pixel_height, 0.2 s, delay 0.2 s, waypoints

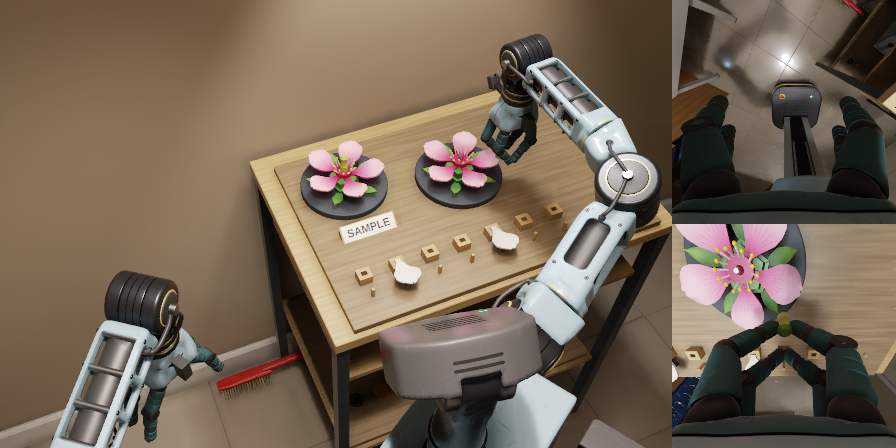R 316 1000 1024, 1 100 -1, 92 -1 38, 7, tips 18 -11 130, 19 12 130, -19 5 131, -19 -5 131. L -239 944 492, 0 100 0, 61 0 79, 112, tips 19 66 131, 19 -66 131, -19 -66 131, -19 66 131. Base. Camera 1132, -1 76 65, 100 1 0

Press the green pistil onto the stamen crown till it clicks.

R469143124502500501493t500510495i500482492m500481490r500519490 L174390188500500500500t500500500r500500500 B500500500
